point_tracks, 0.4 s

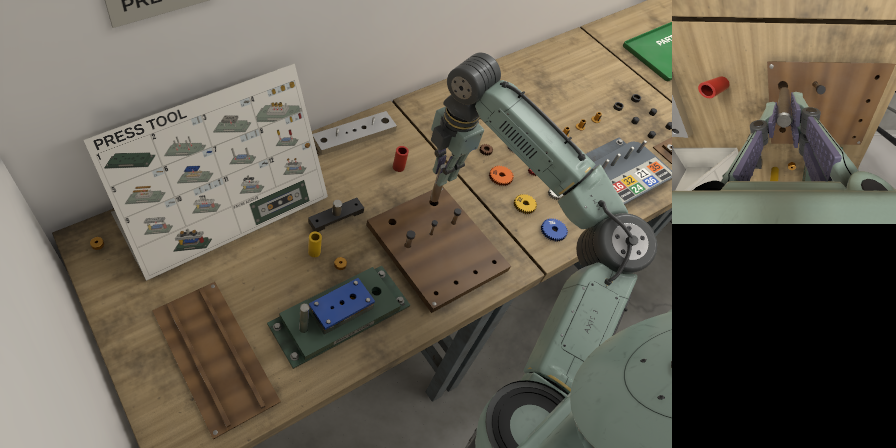R 219 -108 1238, -7 57 82, 52 72 -46, 17. Base. Camera 1931, 6 -57 -82
0: (456.0, 128.8, 1.140)
1: (437.0, 163.6, 1.247)
2: (448.0, 176.1, 1.230)
base: (0.000, 0.000, 0.000)

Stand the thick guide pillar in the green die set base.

0: (442.2, 141.6, 1.070)
1: (425.9, 180.3, 1.173)
2: (432.1, 187.5, 1.164)
